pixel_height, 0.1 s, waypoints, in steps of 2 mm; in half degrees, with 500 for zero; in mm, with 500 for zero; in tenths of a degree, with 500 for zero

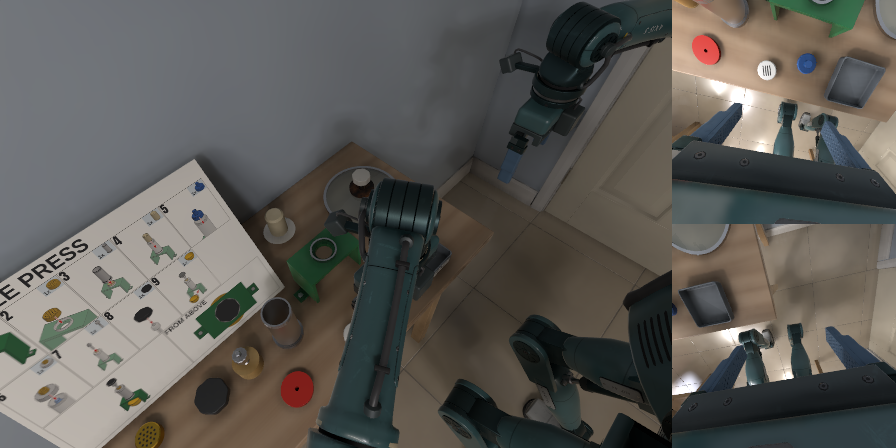R 289 473 453, 0 100 0, 70 0 71, 110. L 44 504 216, 0 100 0, 70 0 71, 110. Base. Camera 1446, -6 82 57, 100 8 0

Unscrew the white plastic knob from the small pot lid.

R523154486500500500500 L392295471500500500500 B567500500
